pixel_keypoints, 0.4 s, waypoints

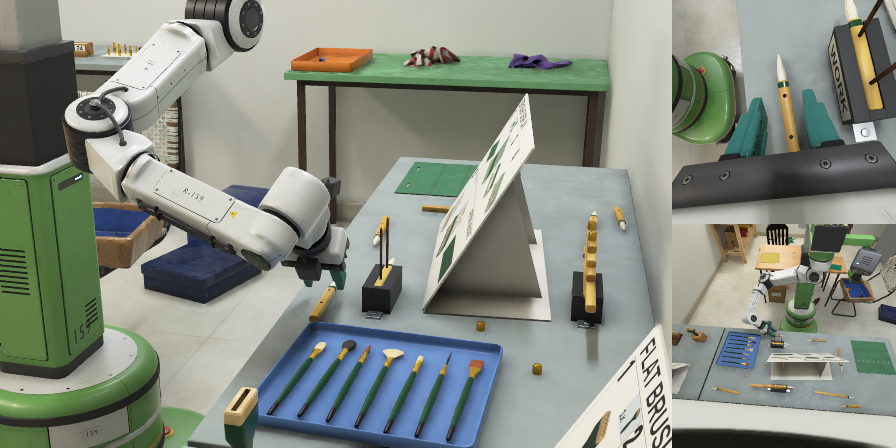R -17 83 1418, 17 50 85, 97 7 -23, 40. Base. Camera 1373, -1 -95 -32

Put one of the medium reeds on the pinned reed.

R471522491468577492506582492 B500500500
